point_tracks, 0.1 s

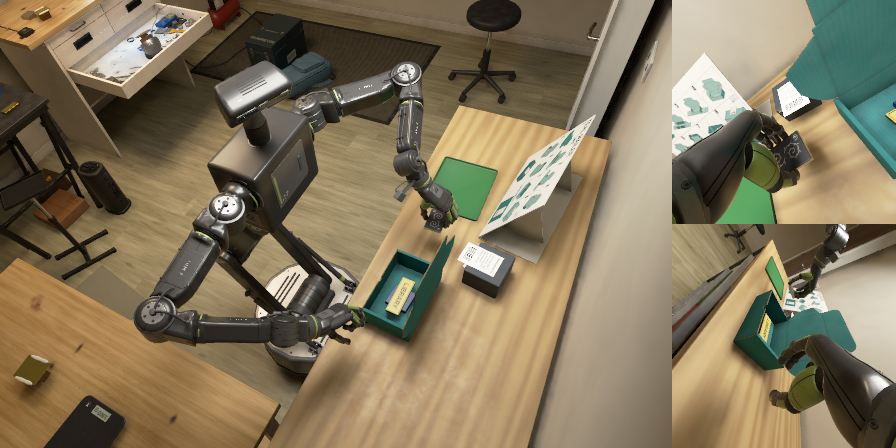R 44 285 1229, 59 61 53, 56 -78 26, 41, tips 15 19 125, 24 75 126, 6 76 125, -10 40 67, -21 40 60. L 308 -11 1423, 10 60 79, -88 -32 35, 49, tips 15 -15 124, 21 -79 125, 4 -79 125, -12 -78 121, -27 -75 109. Base. Camera 2138, -11 -60 -79
0: (324.4, 307.3, 1.165)
1: (345.2, 340.1, 1.220)
2: (358.0, 320.6, 1.237)
3: (0.015, 0.019, 0.125)
4: (0.024, 0.075, 0.126)
5: (0.006, 0.076, 0.125)
6: (-0.010, 0.040, 0.067)
7: (-0.021, 0.040, 0.060)
10: (438.0, 193.9, 1.329)
11: (424.5, 215.9, 1.436)
12: (445.9, 222.9, 1.411)
13: (0.015, -0.015, 0.124)
14: (0.021, -0.079, 0.125)
15: (0.004, -0.079, 0.125)
16: (-0.012, -0.078, 0.121)
17: (-0.027, -0.075, 0.109)
base: (0.000, 0.000, 0.000)

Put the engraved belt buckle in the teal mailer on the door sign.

0: (324.4, 307.3, 1.164)
1: (345.2, 340.0, 1.220)
2: (357.9, 320.5, 1.236)
5: (0.006, 0.076, 0.126)
6: (-0.010, 0.040, 0.066)
7: (-0.021, 0.039, 0.060)
10: (429.7, 206.4, 1.304)
11: (418.9, 228.6, 1.408)
12: (435.8, 234.7, 1.388)
13: (0.014, -0.032, 0.121)
14: (0.021, -0.068, 0.123)
15: (0.004, -0.073, 0.124)
16: (-0.012, -0.075, 0.121)
